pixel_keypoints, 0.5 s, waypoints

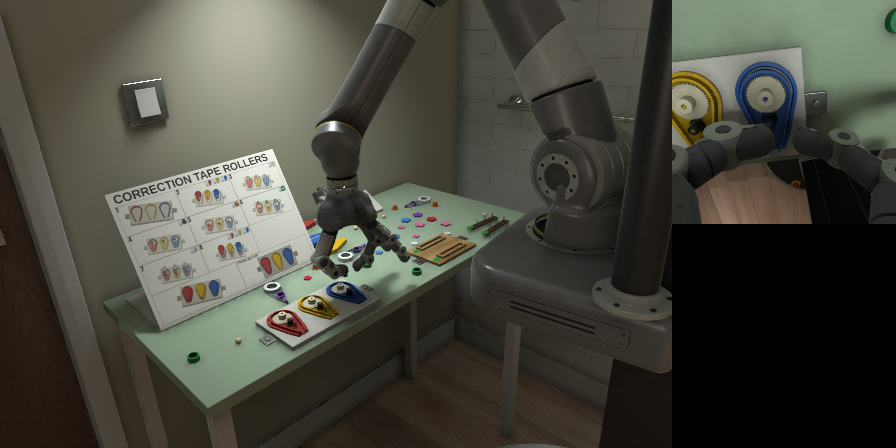R 30 95 1075, 10 91 41, 84 -29 45, 13, tips 0 -19 158, 30 116 165, 0 17 160, -30 113 166. Base. Camera 569, -7 -92 -39

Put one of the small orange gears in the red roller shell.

R546432633544509627557501627t500500500i500509493m500501500r500511492 B500500500
